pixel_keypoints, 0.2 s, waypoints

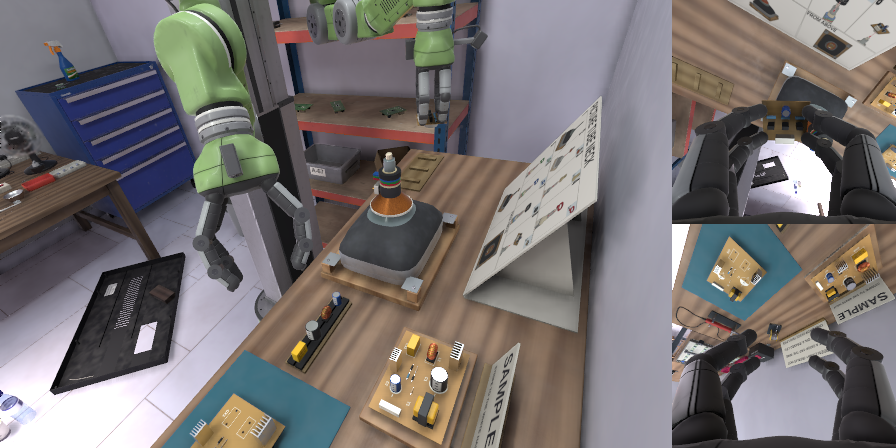R -83 49 406, 26 96 8, 95 -27 16, 60, tips 18 -38 147, 18 38 147, -18 38 147, -18 -38 147. L 190 -224 695, 13 80 59, -12 60 -79, 38, tips 18 27 146, 18 -27 146, -18 -27 146, -18 30 146. Base. Camera 557, -13 -80 -59

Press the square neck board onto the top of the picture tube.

R400411500397574501460547499t500500500i500500500m500500500r500500500 L580235455579343468581331451t500490497i500516495m500517495r500481494 B500500500
